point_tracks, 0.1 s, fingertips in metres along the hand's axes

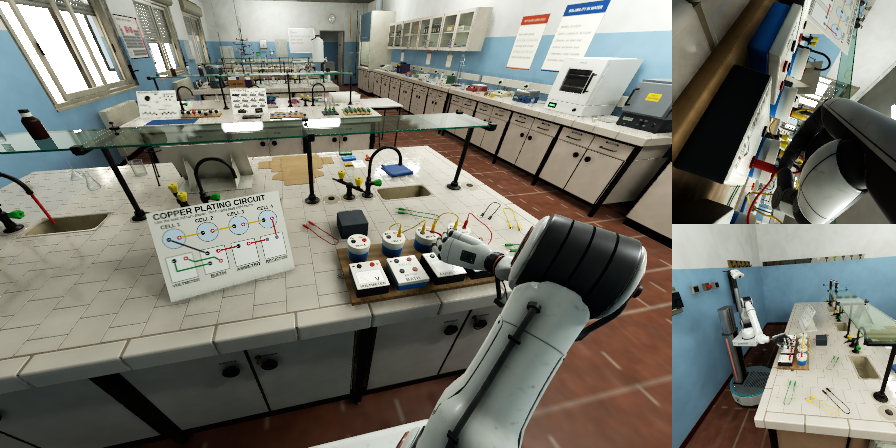R 404 73 908, 15 -25 96, -98 -16 12, 0, tips 23 58 154, 26 75 157, 9 62 94, -14 58 83, -30 58 75. Base. Camera 1599, 0 -81 -58
0: (455.9, 255.3, 0.794)
1: (448.4, 243.5, 0.907)
2: (442.8, 242.6, 0.910)
3 thumb: (0.023, 0.058, 0.154)
4 index: (0.026, 0.075, 0.157)
5 middle: (0.009, 0.062, 0.094)
6 ring: (-0.014, 0.058, 0.083)
7 little: (-0.030, 0.058, 0.075)
base: (0.000, 0.000, 0.000)

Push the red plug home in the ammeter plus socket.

0: (455.7, 255.2, 0.796)
1: (448.4, 243.4, 0.909)
2: (442.7, 242.5, 0.912)
3 thumb: (0.026, 0.067, 0.150)
4 index: (0.028, 0.065, 0.152)
5 middle: (0.009, 0.062, 0.090)
6 ring: (-0.015, 0.059, 0.080)
7 little: (-0.030, 0.058, 0.073)
